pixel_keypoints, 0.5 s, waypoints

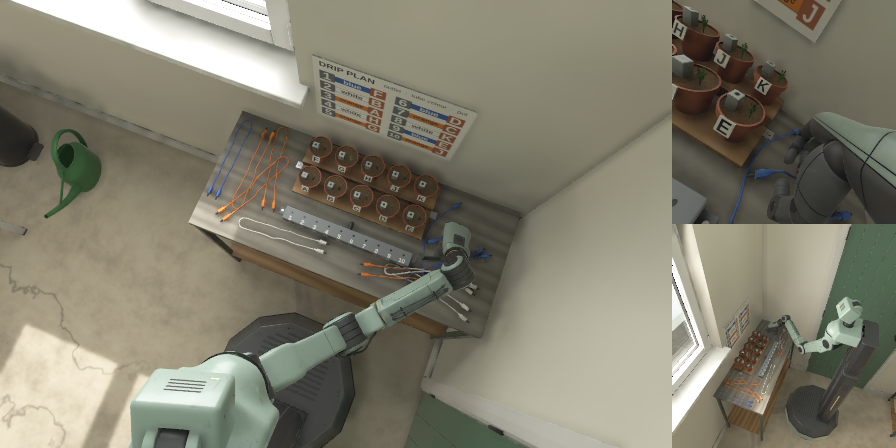R 329 58 1506, -7 22 97, 37 -90 23, 13, tips 22 34 129, 23 79 131, 8 53 89, -13 48 80. Base. Camera 1519, 0 -24 -97

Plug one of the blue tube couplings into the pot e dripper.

R620507500608530498606511500t500499500i500501500m500500499r500500500 B500500500
